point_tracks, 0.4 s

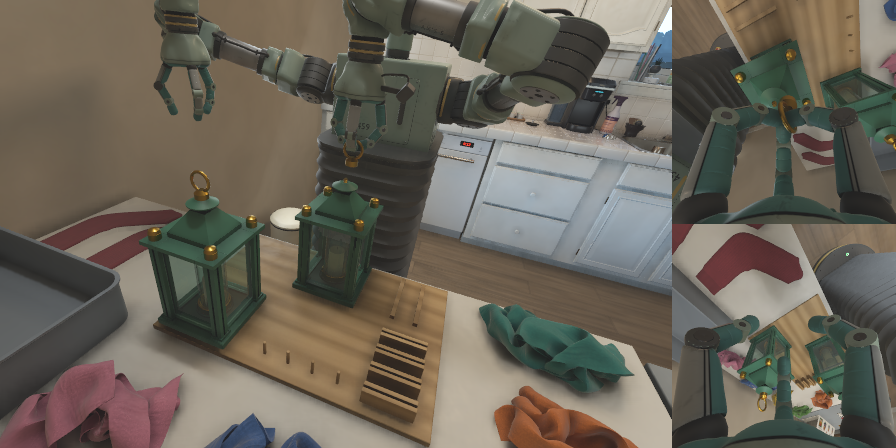R -320 -255 724, -9 86 50, 99 4 12, 63, tips 0 -40 147, 34 20 147, -34 19 147. L 33 -138 606, -10 86 49, -23 46 -86, 0, tips 0 8 133, 7 -4 133, -6 -4 133. Base. Camera 530, 9 -86 -50
0: (183.9, 48.1, 0.664)
1: (172.1, 107.5, 0.719)
2: (210.9, 110.3, 0.729)
3: (0.000, -0.040, 0.147)
4: (0.034, 0.020, 0.147)
5: (-0.034, 0.019, 0.147)
10: (361.4, 79.5, 0.547)
11: (351.6, 150.5, 0.597)
12: (353.6, 147.6, 0.614)
13: (0.000, 0.008, 0.133)
14: (0.007, -0.004, 0.133)
15: (-0.006, -0.004, 0.133)
base: (0.000, 0.000, 0.000)

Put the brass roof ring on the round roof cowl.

0: (183.9, 48.1, 0.664)
1: (172.0, 107.4, 0.719)
2: (211.0, 110.3, 0.729)
5: (-0.034, 0.020, 0.147)
10: (355.6, 78.9, 0.573)
11: (349.7, 147.1, 0.625)
12: (345.4, 143.9, 0.640)
13: (0.000, 0.005, 0.131)
14: (0.005, -0.002, 0.130)
15: (-0.002, -0.003, 0.131)
